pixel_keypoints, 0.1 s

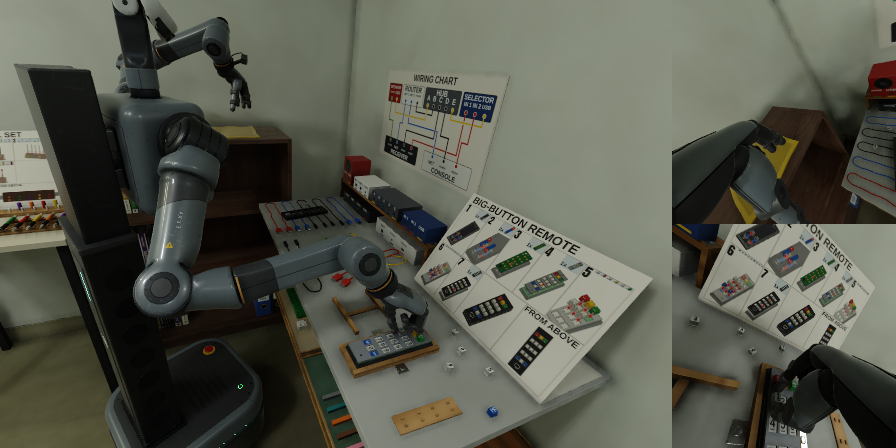R 148 231 706, -2 89 45, 100 0 5, 6, tips 16 31 124, 25 62 125, 6 44 75, -13 40 66. L -351 -430 1153, -6 90 44, -15 43 -89, 96, tips 17 13 122, 29 -106 123, 6 -107 125, -18 -107 121. Camera 555, 6 -90 -44

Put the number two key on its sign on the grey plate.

R572585498560650498569650498t500500500i500500500m500500500r500500500 L401269500
